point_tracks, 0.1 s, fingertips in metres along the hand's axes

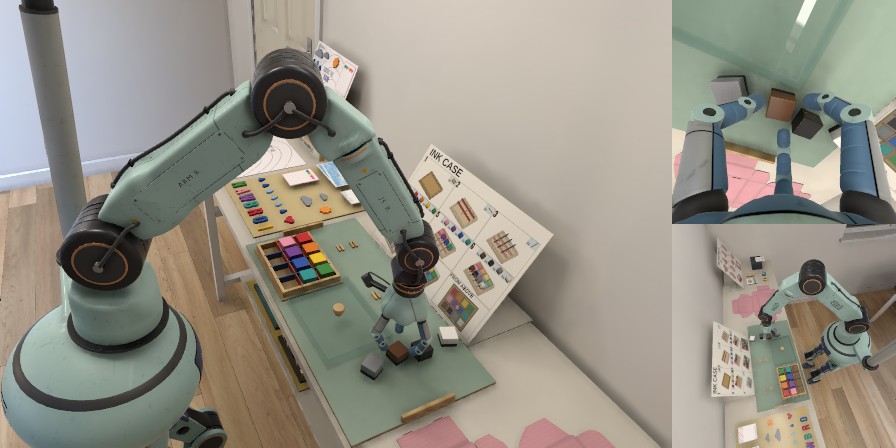R 129 239 1007, -4 80 60, 93 -20 32, 51, tips 0 -33 146, 29 17 146, -29 16 147. Base. Camera 836, 4 -81 -59
0: (405.2, 297.7, 0.936)
1: (382.6, 344.1, 0.996)
2: (413.1, 334.6, 1.019)
3 thumb: (0.000, -0.033, 0.146)
4 index: (0.029, 0.017, 0.146)
5 middle: (-0.029, 0.016, 0.147)
base: (0.000, 0.000, 0.000)

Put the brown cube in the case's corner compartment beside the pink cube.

0: (404.7, 299.2, 0.940)
1: (382.4, 345.3, 1.000)
2: (412.7, 335.9, 1.023)
3 thumb: (0.000, -0.034, 0.146)
